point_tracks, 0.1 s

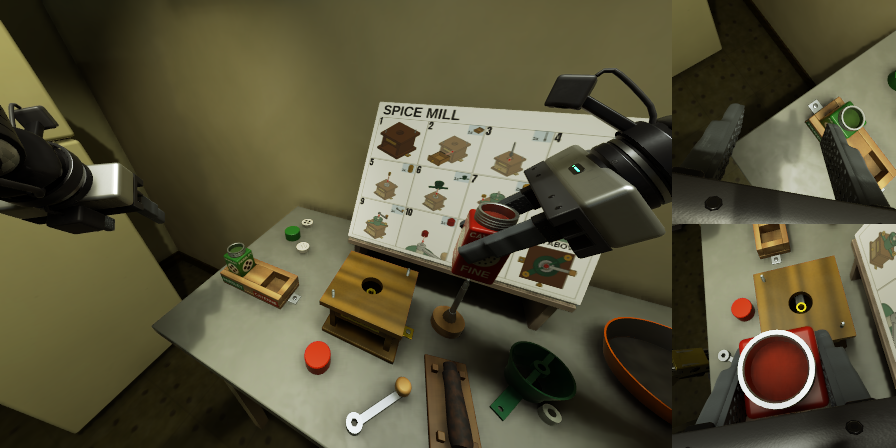R 167 17 272, -59 45 67, 43 -52 73, 46. L -330 -8 363, -18 30 94, 96 -17 24, 61. Base. Camera 1270, 0 -81 -58
0: (611.9, 179.4, 0.192)
1: (472.5, 253.9, 0.248)
2: (471.7, 222.6, 0.297)
10: (59.0, 183.6, 0.250)
11: (160.1, 214.3, 0.372)
12: (101.3, 222.6, 0.353)
base: (0.000, 0.000, 0.000)

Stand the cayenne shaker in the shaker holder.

0: (530.4, 178.8, 0.195)
1: (411.1, 250.6, 0.253)
2: (419.3, 222.8, 0.297)
10: (59.2, 184.1, 0.251)
11: (160.2, 214.6, 0.372)
12: (101.5, 222.9, 0.353)
